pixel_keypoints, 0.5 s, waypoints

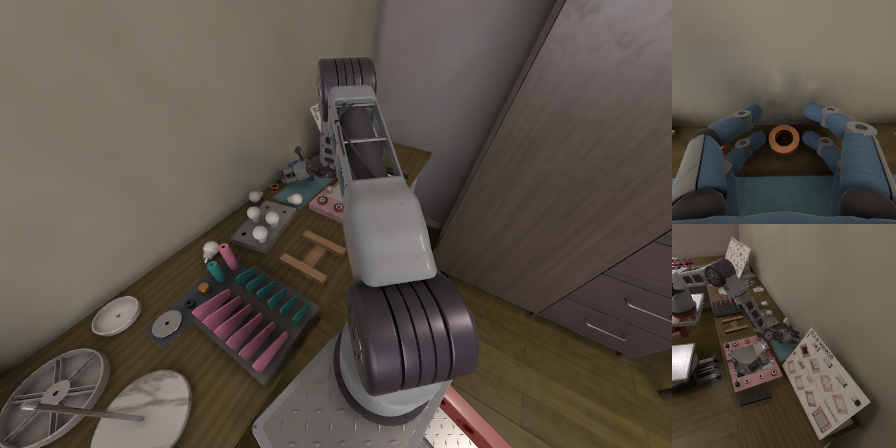R -212 -227 977, -76 -5 65, 54 -61 58, 46, tips 18 -31 147, 18 31 146, -18 30 146, -18 -31 147. Base. Camera 571, 0 -70 -72

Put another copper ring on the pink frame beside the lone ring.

R469416499447425504455417496t500505500i500496500m500496500r500505500 B500500500
